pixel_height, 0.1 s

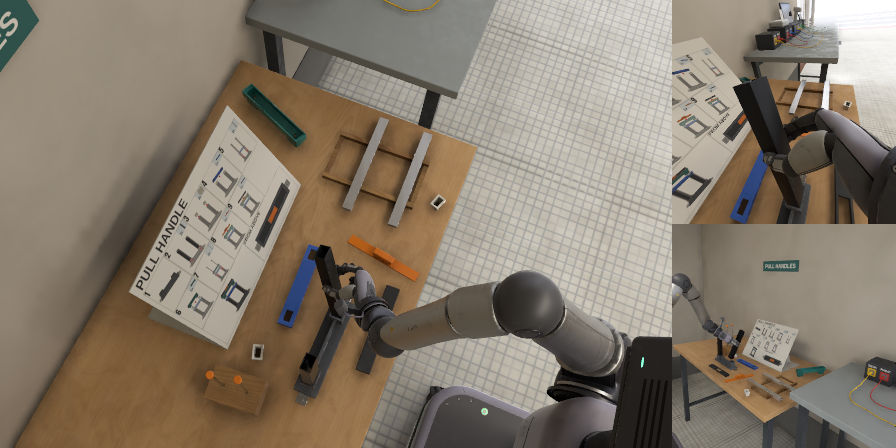R 6 1179 354, -74 63 24, 41 14 90, 26, tips 16 23 104, 18 62 107, 4 61 106, -9 34 55. Base. Camera 1349, 1 93 37, 100 -1 0

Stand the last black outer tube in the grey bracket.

R331281168501500499485t501524491i499486497m500491497r500500500 B500500500
